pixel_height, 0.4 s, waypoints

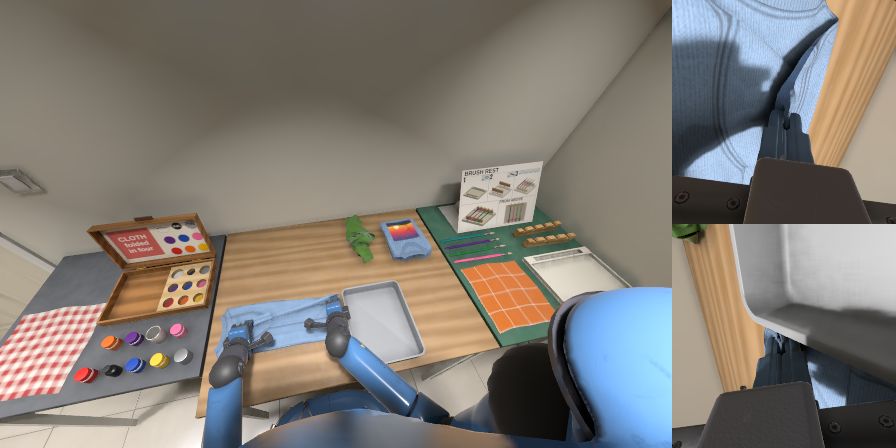R -6 810 354, -6 62 79, 23 78 -59, 5. L -302 808 267, -14 67 73, -13 -74 66, 4. Base. Camera 845, 0 74 68, 100 0 0

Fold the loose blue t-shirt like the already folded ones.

R333301035499500500509 L248324037500500500510 B500500500
